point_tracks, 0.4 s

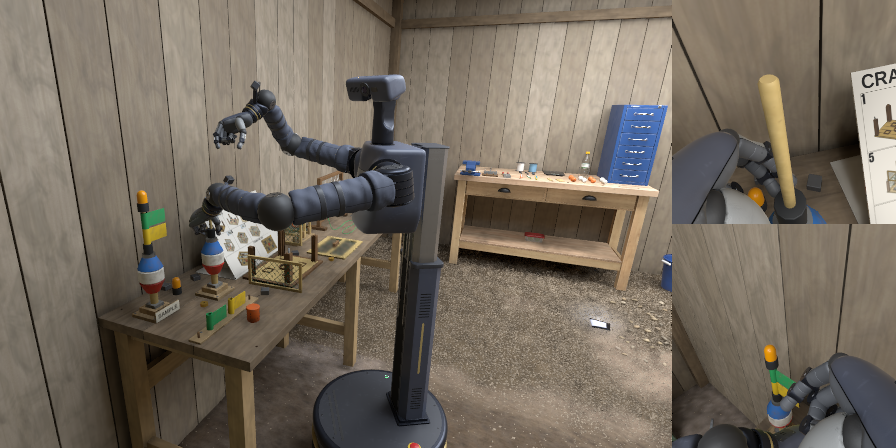R -343 -252 1266, 2 92 -39, -100 0 -5, 33, tips 15 14 124, 15 79 125, 7 44 74, -10 40 66, -21 39 60. L -434 26 1374, 10 70 71, 97 9 -23, 38, tips 16 -20 124, 24 -73 126, 6 -74 125, -10 -40 64, -22 -40 56. Base. Camera 1428, 2 -96 -29
0: (230.8, 113.8, 1.314)
1: (236.0, 144.3, 1.268)
2: (219.2, 144.1, 1.265)
3: (0.015, 0.014, 0.124)
4: (0.015, 0.079, 0.125)
5: (0.007, 0.044, 0.074)
6: (-0.010, 0.040, 0.066)
7: (-0.021, 0.039, 0.060)
10: (197.8, 205.4, 1.289)
11: (217.4, 231.4, 1.368)
12: (202.3, 229.8, 1.381)
13: (0.016, -0.020, 0.124)
14: (0.024, -0.073, 0.126)
15: (0.006, -0.074, 0.125)
16: (-0.010, -0.040, 0.064)
17: (-0.022, -0.040, 0.056)
base: (0.000, 0.000, 0.000)

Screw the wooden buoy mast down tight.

0: (230.7, 113.9, 1.314)
1: (235.9, 144.4, 1.268)
2: (219.1, 144.2, 1.265)
3: (0.014, 0.014, 0.124)
10: (208.1, 205.3, 1.291)
11: (218.7, 229.7, 1.383)
12: (201.3, 231.0, 1.366)
16: (-0.010, -0.040, 0.065)
17: (-0.021, -0.039, 0.059)
